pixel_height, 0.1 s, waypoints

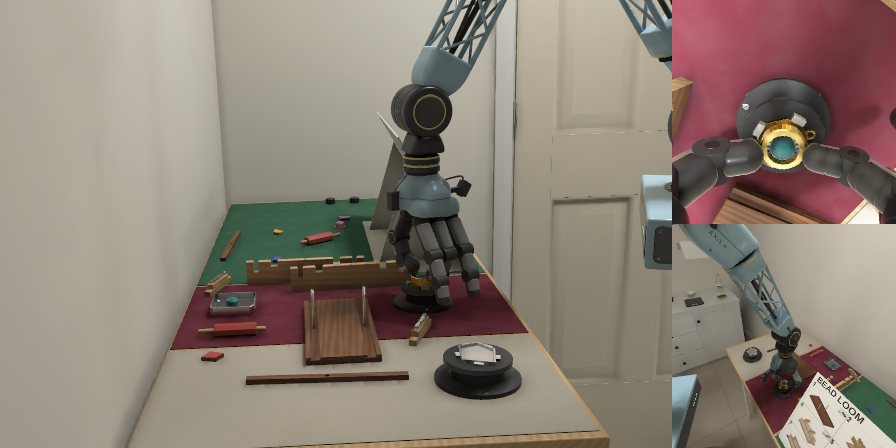R 132 416 1264, 0 100 -1, 50 -1 -87, 29, tips 0 -28 158, 30 96 176, 0 25 160, -30 96 176. Base. Camera 468, -1 25 97, 100 4 0

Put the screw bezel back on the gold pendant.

R421274051501532499485t500505498i500501499m500490497r500501499 B499500500
